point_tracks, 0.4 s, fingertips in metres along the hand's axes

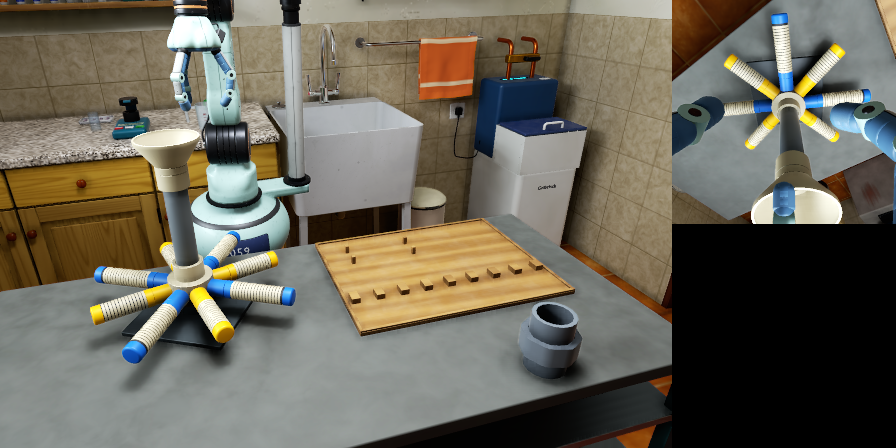R -263 -240 947, 1 93 35, 66 26 -70, 81, tips 0 -54 147, 39 22 147, -40 23 147. Base. Camera 594, -2 -90 -44
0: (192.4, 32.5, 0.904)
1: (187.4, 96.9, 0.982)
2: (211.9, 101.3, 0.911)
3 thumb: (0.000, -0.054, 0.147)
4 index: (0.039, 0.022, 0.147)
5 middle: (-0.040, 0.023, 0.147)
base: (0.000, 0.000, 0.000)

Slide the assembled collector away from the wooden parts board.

0: (209.0, 79.5, 0.957)
1: (197.1, 139.7, 1.009)
2: (231.9, 141.7, 0.988)
3 thumb: (0.000, -0.041, 0.147)
4 index: (0.031, 0.018, 0.146)
5 middle: (-0.031, 0.018, 0.147)
